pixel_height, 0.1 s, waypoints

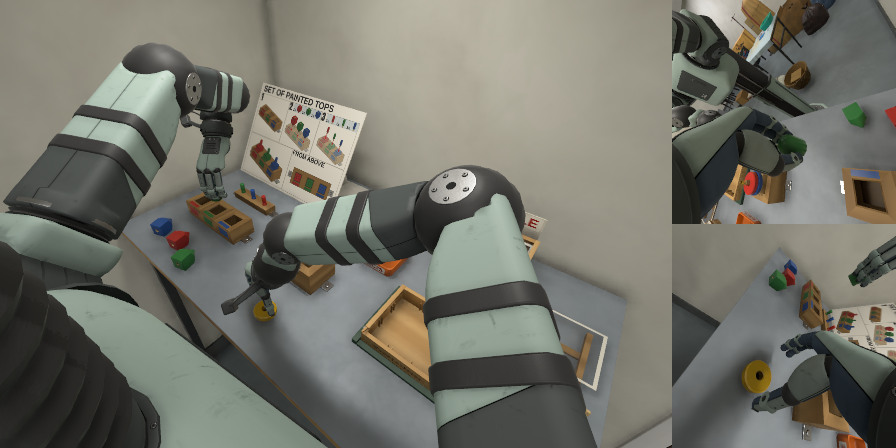R -147 523 411, 1 100 0, -52 0 85, 72, tips 13 -3 105, 20 82 105, 6 81 105, -8 34 55. L -266 396 598, 0 100 -2, 3 2 100, 18, tips 12 -23 104, 17 -56 105, 3 -53 105, -10 -50 102. Base. Camera 577, 0 63 77, 100 0 0

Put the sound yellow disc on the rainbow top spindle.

R262296050500501500499t500501500i500499500m500500500r500500500 L215190181500501500485t501487496i500510497m500501500r500500500 B500500500
